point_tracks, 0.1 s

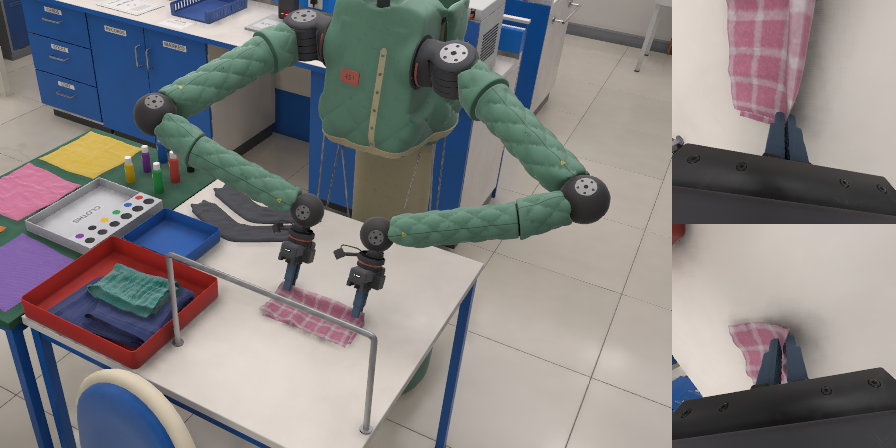R -124 162 1926, -24 95 21, 43 -10 90, 8. L 54 223 1846, -24 95 21, 49 -7 87, 2. Base. Camera 1242, 4 -83 -56
0: (298.5, 241.4, 1.900)
1: (285.7, 285.0, 1.913)
2: (290.8, 283.2, 1.939)
10: (367.9, 266.7, 1.820)
11: (358.2, 310.2, 1.855)
12: (354.2, 311.7, 1.836)
base: (0.000, 0.000, 0.000)

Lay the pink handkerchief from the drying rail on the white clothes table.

0: (301.2, 240.1, 1.913)
1: (289.2, 283.2, 1.931)
2: (293.9, 281.3, 1.953)
10: (370.2, 265.2, 1.833)
11: (361.1, 308.1, 1.870)
12: (357.4, 309.6, 1.853)
